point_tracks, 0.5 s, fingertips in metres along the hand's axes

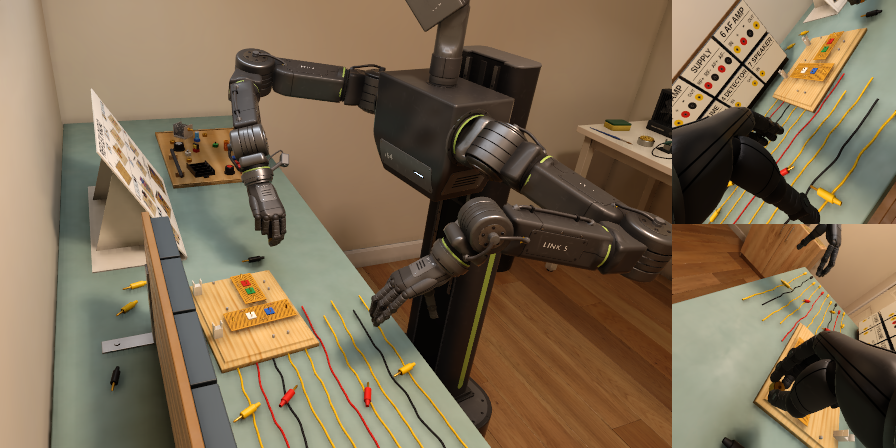R -132 29 1159, -7 87 50, 49 47 -74, 7, tips 13 29 104, 20 48 105, 5 51 105, -8 36 47, -18 35 43. L 114 148 919, -7 87 48, 99 2 12, 81, tips 13 10 103, 18 -89 104, 3 -90 105, -11 -90 102, -24 -88 86. Base. Camera 679, 8 -87 -48
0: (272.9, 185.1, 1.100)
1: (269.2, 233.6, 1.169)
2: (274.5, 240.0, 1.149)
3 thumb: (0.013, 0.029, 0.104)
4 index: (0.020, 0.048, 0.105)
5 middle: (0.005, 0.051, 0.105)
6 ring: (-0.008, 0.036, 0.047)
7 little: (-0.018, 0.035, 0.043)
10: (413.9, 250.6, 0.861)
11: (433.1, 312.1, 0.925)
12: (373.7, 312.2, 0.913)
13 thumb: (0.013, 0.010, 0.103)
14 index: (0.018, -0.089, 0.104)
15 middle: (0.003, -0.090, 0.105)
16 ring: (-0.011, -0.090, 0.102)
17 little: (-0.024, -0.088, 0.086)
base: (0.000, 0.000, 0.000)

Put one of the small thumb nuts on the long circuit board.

0: (288.3, 228.8, 0.983)
1: (283.1, 281.7, 1.047)
2: (289.4, 286.8, 1.035)
3 thumb: (0.014, 0.042, 0.100)
4 index: (0.019, 0.042, 0.103)
5 middle: (0.005, 0.043, 0.102)
7 little: (-0.018, 0.034, 0.043)
10: (414.2, 250.8, 0.861)
11: (433.2, 312.3, 0.925)
12: (373.8, 312.3, 0.913)
